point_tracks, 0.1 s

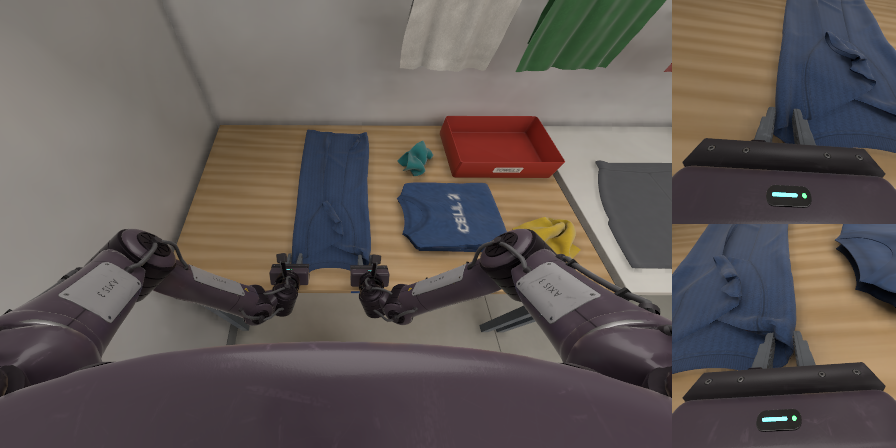R 98 116 875, -1 -40 92, 100 1 1, 26. L -135 111 876, 1 -40 91, 100 -1 -1, 24. Base. Head 0 58. Camera 821, 0 -53 -85
0: (369.2, 279.7, 0.765)
1: (357.7, 258.1, 0.875)
2: (371.7, 258.2, 0.875)
10: (287.8, 278.2, 0.767)
11: (300.7, 256.6, 0.876)
12: (287.4, 256.7, 0.877)
base: (0.000, 0.000, 0.000)
head: (0.002, 1.013)

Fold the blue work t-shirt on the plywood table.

0: (369.5, 280.1, 0.767)
1: (358.7, 258.5, 0.877)
2: (371.8, 258.5, 0.877)
10: (287.4, 278.4, 0.770)
11: (299.6, 257.3, 0.880)
12: (287.2, 257.2, 0.880)
